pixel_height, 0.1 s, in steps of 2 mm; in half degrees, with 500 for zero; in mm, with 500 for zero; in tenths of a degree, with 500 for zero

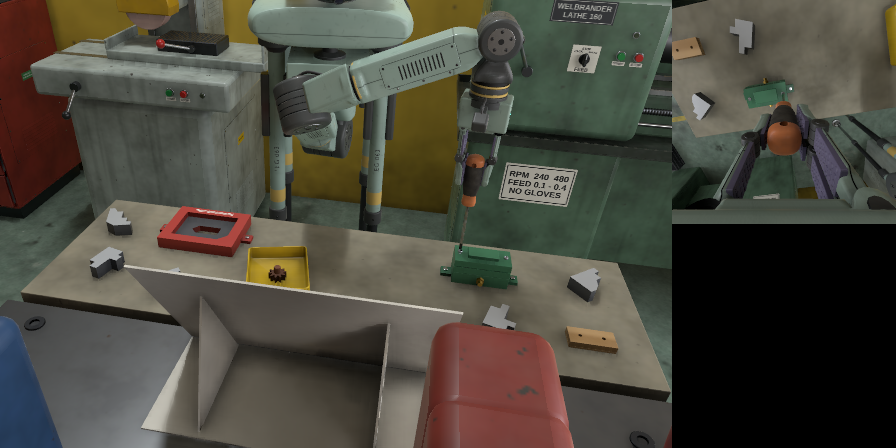R 269 463 914, 0 100 0, -94 0 35, 31. Base. Camera 1594, 2 54 84, 100 -3 0

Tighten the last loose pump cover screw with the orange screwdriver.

R472173565500441500491 B500500500
